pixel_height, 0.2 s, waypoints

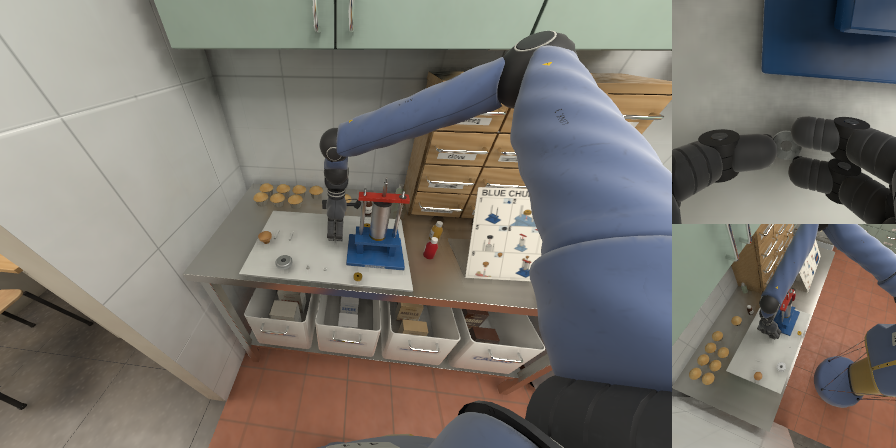R 1 592 638, 0 100 0, -10 0 -100, 8, tips 0 -16 159, 15 14 160, -15 14 160. Base. Head -14 40. Camera 631, 0 65 76, 100 0 0

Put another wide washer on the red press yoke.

R336229061500500500492t500505498i500496498m500496498 B500500500
